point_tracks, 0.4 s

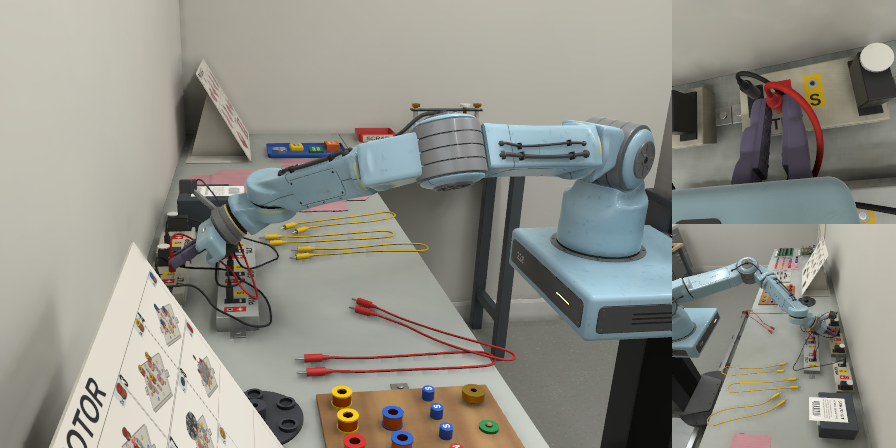R -268 57 1165, -83 55 7, -14 -33 93, 11. Base. Camera 511, 2 -94 -33
0: (235.7, 218.0, 1.156)
1: (176.8, 260.0, 1.150)
2: (178.2, 253.3, 1.179)
base: (0.000, 0.000, 0.000)

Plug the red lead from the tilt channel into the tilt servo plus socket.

0: (225.3, 220.8, 1.156)
1: (166.5, 261.5, 1.155)
2: (167.6, 257.0, 1.174)
